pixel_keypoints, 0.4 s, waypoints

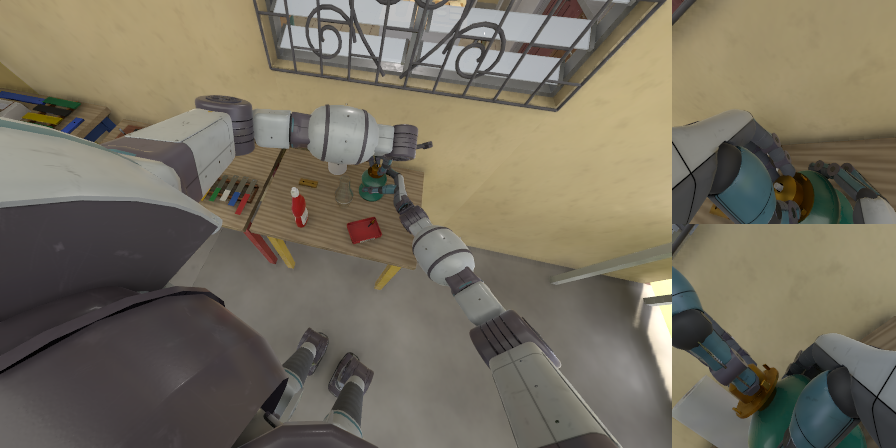R 160 -190 941, -81 -34 47, 54 -75 39, 99, tips 21 -8 153, 29 112 155, 5 109 155. L 161 -223 867, 0 46 89, 34 84 -43, 29, tips 21 -33 153, 34 -81 155, 9 -83 155. Base. Camera 835, 0 -45 -89

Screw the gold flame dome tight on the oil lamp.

R564442500531444502542419497t503537504i499469498m501484498 L546377500539418504543408496t501482496i499509498m500510497 B500500500
